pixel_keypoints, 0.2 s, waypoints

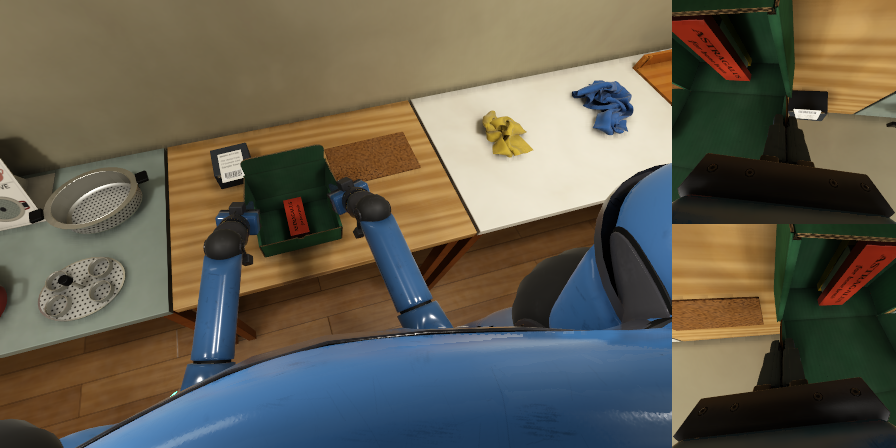R -1 -99 890, -36 -32 88, -88 44 -20, 7. L -237 -44 861, -4 -41 91, -100 1 -4, 6. Base. Camera 895, 0 -46 -89

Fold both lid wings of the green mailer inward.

R508476503499449499492452502 L413510511413478503419477504 B500500500
